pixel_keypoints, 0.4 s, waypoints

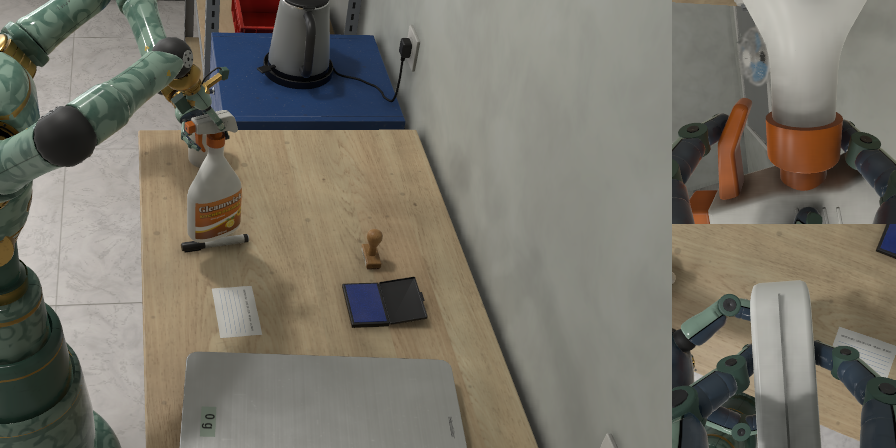R -210 -178 1724, 31 51 80, 56 58 -59, 17, tips 0 -14 96, 0 14 96. L -220 -148 1745, 55 71 -43, 82 -38 43, 45, tips 0 28 97, 0 -29 97. Camera 1314, 11 -76 -64

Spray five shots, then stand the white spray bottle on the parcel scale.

R350281499376340497382351502t500529482i500461466 L343307500387366498363381502t500476492i500535485
